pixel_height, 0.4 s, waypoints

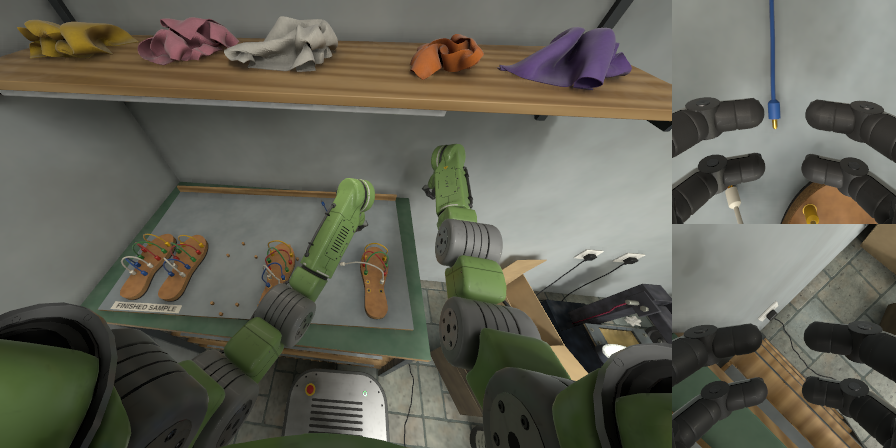R 403 618 616, 32 91 28, 66 0 -75, 22, tips 18 -19 131, 18 19 131, -18 18 131, -18 -18 131. L 34 625 471, -5 95 31, 93 -6 35, 21, tips 18 19 130, 18 -19 130, -18 -19 130, -18 19 130. Base. Camera 727, 0 78 62, 100 0 0

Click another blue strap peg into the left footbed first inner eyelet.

R439197108500500500500i500500500m500500500r500500500 L340231051464496493501t500500500i500500500m500500500r500500500 B500500500
